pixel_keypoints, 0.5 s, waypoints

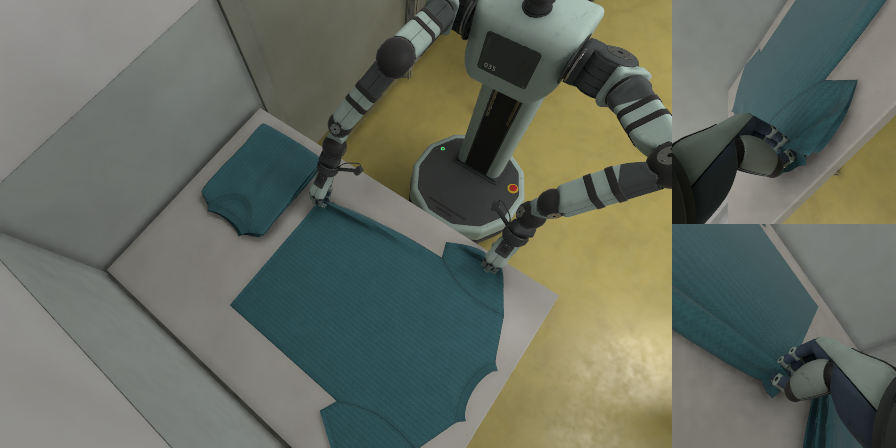R -32 -75 1251, 12 37 92, -62 75 -22, 0, tips 15 37 102, 19 50 105, 3 50 105, -11 46 102. L 435 105 1125, 12 35 93, 62 -75 20, 0, tips 13 -38 101, 16 -50 105, 4 -48 104, -10 -45 102. Base. Camera 1154, -11 -36 -93

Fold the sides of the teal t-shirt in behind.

R483434493491458493488462495t501520489i498483493m500492497r500499500 L663532494653546494650554494t503480490i501517493m500507497r500500500 B500500500
